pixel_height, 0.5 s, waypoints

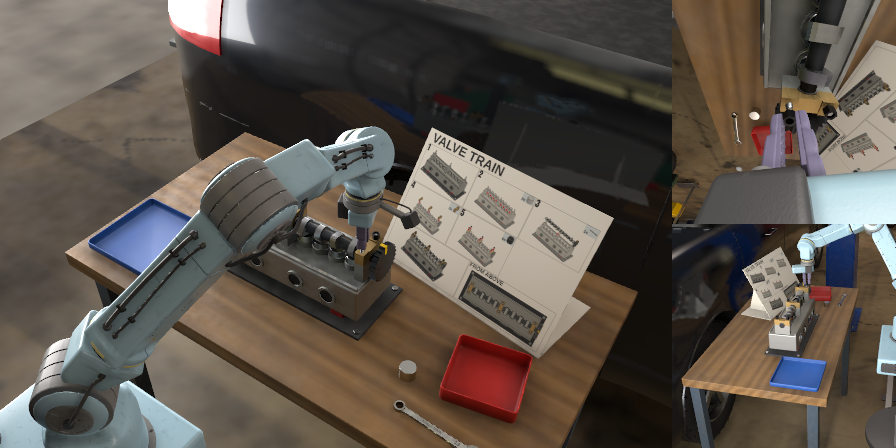R 47 823 935, 1 100 0, 26 0 96, 12. Base. Camera 1030, 0 64 77, 100 0 0

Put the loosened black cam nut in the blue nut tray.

R355227233500512501488 B500499500
